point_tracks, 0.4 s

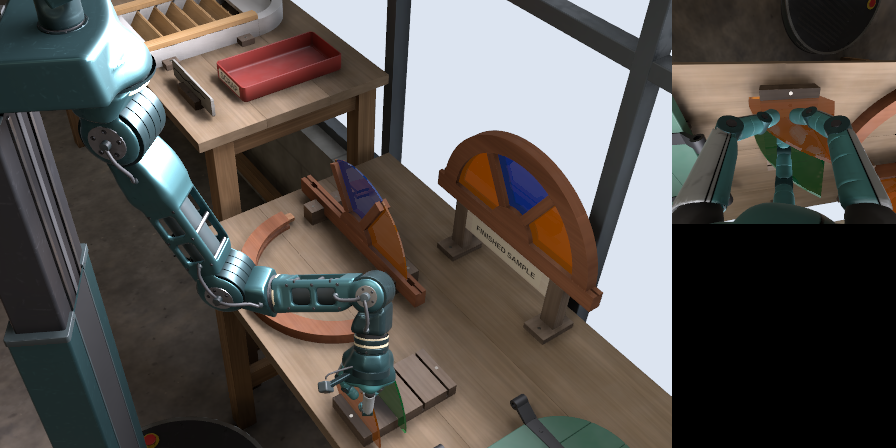R 50 319 1461, -7 66 75, -5 -76 65, 16, tips 0 -15 152, 14 8 153, -14 8 153. Base. Camera 1329, -1 -74 -67
0: (368.4, 362.4, 1.371)
1: (362.7, 405.2, 1.450)
2: (361.2, 387.8, 1.473)
3: (0.000, -0.015, 0.152)
4: (0.014, 0.008, 0.153)
5: (-0.014, 0.008, 0.153)
base: (0.000, 0.000, 0.000)

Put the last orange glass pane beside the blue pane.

0: (368.3, 363.1, 1.372)
1: (362.3, 402.0, 1.456)
2: (361.4, 392.3, 1.469)
3: (0.000, -0.007, 0.153)
4: (0.007, 0.004, 0.153)
5: (-0.009, 0.005, 0.153)
